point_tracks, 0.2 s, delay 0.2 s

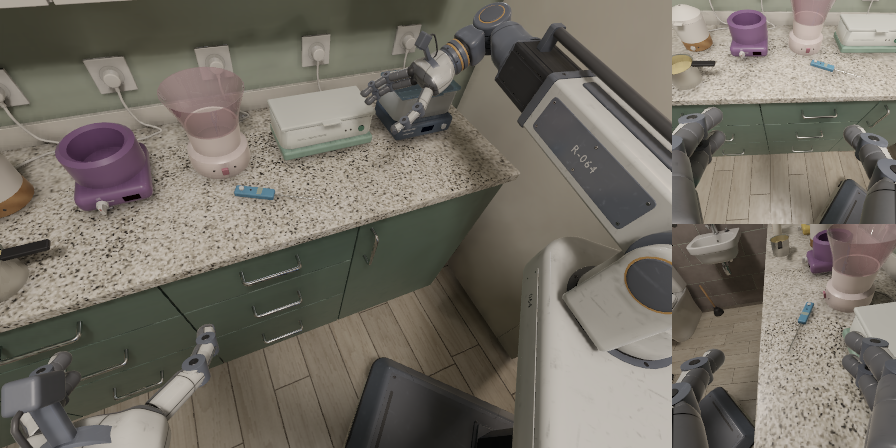R 95 -229 641, -81 56 17, -36 -71 60, 109, tips 0 -64 146, 12 62 147, -12 62 147. L -195 129 312, -29 -28 91, 95 -19 24, 110, tips 0 64 146, 12 -63 147, -12 -63 147. Camera 797, 8 -59 -81
0: (433.9, 70.8, 0.620)
1: (397.5, 125.8, 0.602)
2: (368.5, 93.8, 0.680)
3: (0.000, -0.064, 0.146)
4: (0.012, 0.062, 0.147)
5: (-0.012, 0.062, 0.147)
10: (83.2, 479.5, 0.202)
11: (205.4, 336.3, 0.328)
12: (58.7, 375.6, 0.296)
13: (0.000, 0.064, 0.146)
14: (0.012, -0.063, 0.147)
15: (-0.012, -0.063, 0.147)

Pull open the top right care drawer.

0: (418.6, 82.0, 0.619)
1: (376.3, 133.9, 0.617)
2: (358.1, 106.0, 0.680)
3: (0.000, -0.054, 0.146)
4: (0.012, 0.045, 0.147)
5: (-0.012, 0.045, 0.147)
10: (103.2, 463.2, 0.227)
11: (205.5, 347.2, 0.351)
12: (94.3, 353.5, 0.324)
13: (0.000, 0.054, 0.146)
14: (0.012, -0.046, 0.147)
15: (-0.012, -0.046, 0.147)
